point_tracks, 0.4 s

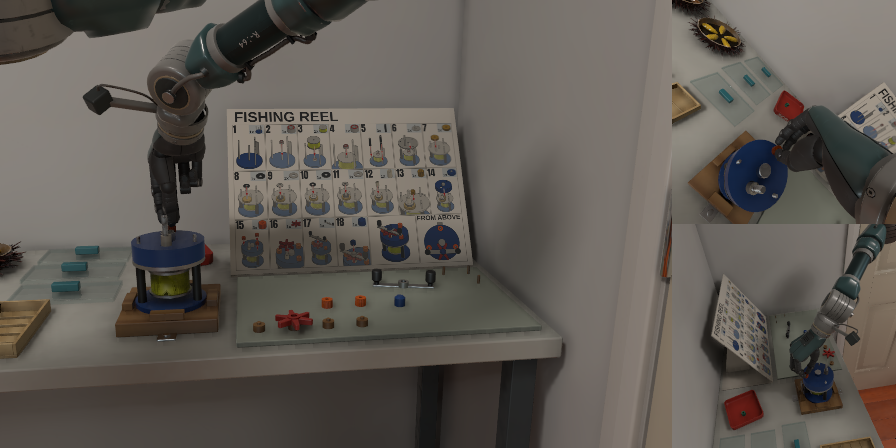R -239 -13 914, -1 97 25, -39 -23 89, 3, tips 13 39 124, 21 57 126, 4 55 125, -10 40 66, -21 40 59. Base. Camera 361, 1 -97 -26
0: (162.2, 129.6, 0.884)
1: (168.5, 215.8, 0.904)
2: (166.0, 212.3, 0.925)
3: (0.013, 0.039, 0.124)
4: (0.021, 0.057, 0.126)
5: (0.004, 0.055, 0.125)
6: (-0.010, 0.040, 0.066)
7: (-0.021, 0.040, 0.059)
base: (0.000, 0.000, 0.000)

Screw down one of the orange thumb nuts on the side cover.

0: (162.3, 133.3, 0.886)
1: (164.0, 219.4, 0.905)
2: (170.0, 215.4, 0.928)
3: (0.014, 0.037, 0.124)
4: (0.022, 0.057, 0.126)
6: (-0.010, 0.040, 0.065)
